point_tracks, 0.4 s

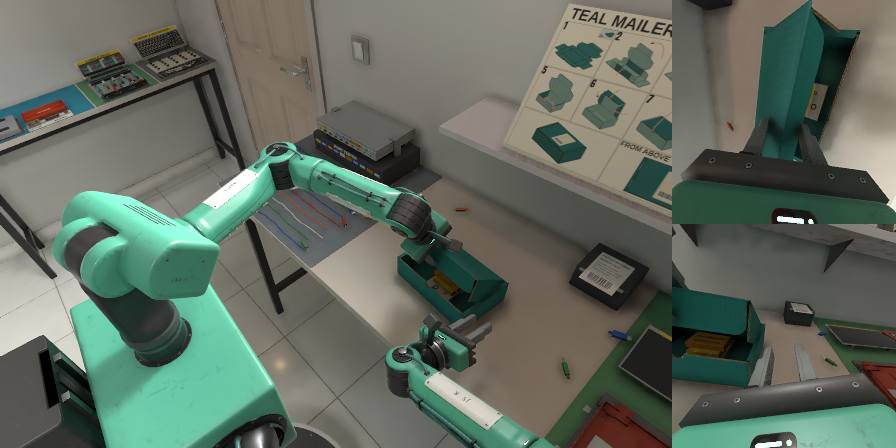R 303 214 870, 83 -32 45, 53 24 -81, 30. L 249 70 996, 48 42 77, -68 74 2, 44. Base. Camera 895, -10 -72 -69
0: (437.0, 349.4, 0.816)
1: (468.2, 318.6, 0.890)
2: (487.4, 328.9, 0.850)
10: (421.7, 231.8, 0.903)
11: (428.4, 261.4, 0.996)
12: (446.2, 242.2, 0.995)
base: (0.000, 0.000, 0.000)

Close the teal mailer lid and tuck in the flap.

0: (493.5, 361.9, 0.783)
1: (522.0, 335.0, 0.861)
2: (540.2, 331.1, 0.817)
10: (413.4, 245.3, 0.914)
11: (426.7, 268.2, 1.009)
12: (442.8, 248.3, 1.000)
